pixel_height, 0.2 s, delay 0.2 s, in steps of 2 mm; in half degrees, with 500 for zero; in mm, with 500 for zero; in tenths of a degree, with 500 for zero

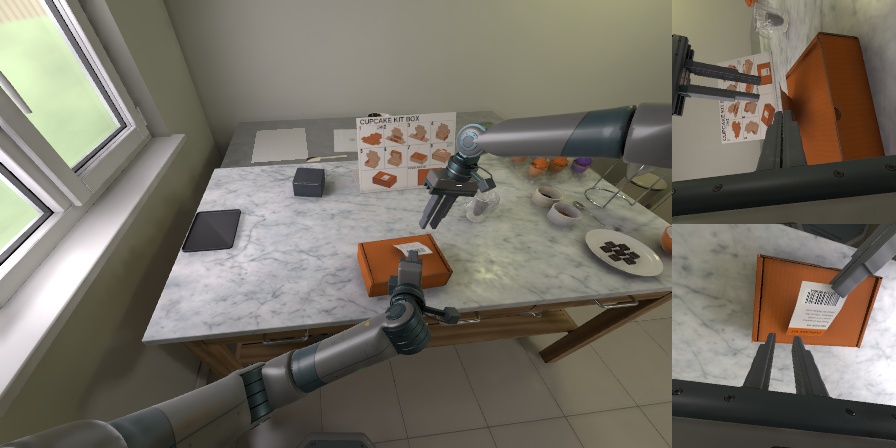R 268 520 524, -18 98 -4, -97 -18 -15, 24. L 206 543 424, 32 33 89, 7 93 -37, 0. Base. Camera 1578, 0 70 71, 100 0 0

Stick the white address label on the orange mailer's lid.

R410235511504500479500 L410265501500500500499 B500500500
